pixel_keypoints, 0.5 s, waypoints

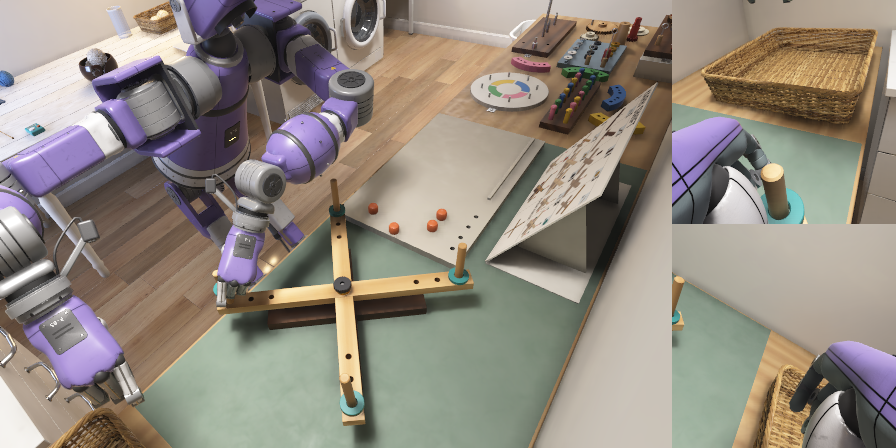R -270 203 545, 10 71 70, 68 47 -57, 29, tips 16 16 107, 16 77 108, 6 44 74, -10 40 66. L -212 125 788, -36 66 66, -4 -72 69, 18, tips 18 -24 107, 17 -71 107, 6 -45 64, -10 -43 57. Base. Camera 736, -10 -71 -70

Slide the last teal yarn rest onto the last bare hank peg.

R245658500285710502301753497i500500500m500500500r500500499 L406560538394607527392621541t500497499i500503499m500500500r500500500 B500500500
